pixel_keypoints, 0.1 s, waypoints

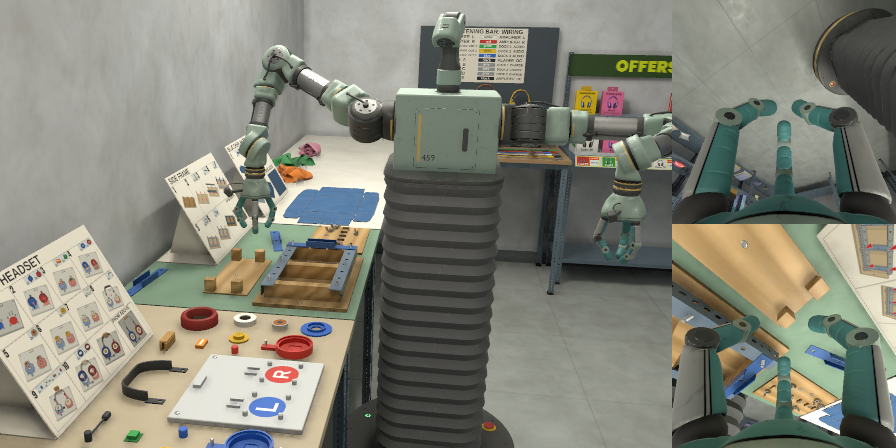R -242 4 2015, -2 96 29, -9 -29 95, 63, tips 0 -39 147, 34 20 146, -34 20 146. L 660 73 1567, -1 96 29, -99 -5 14, 21, tips 0 19 146, 16 -9 147, -16 -9 147. Base. Camera 702, 1 -96 -29

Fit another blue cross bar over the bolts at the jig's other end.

R384461468374525473392516465t500499500i500499500m500500500 L785471500t500500501i500500500m500500500 B500500500
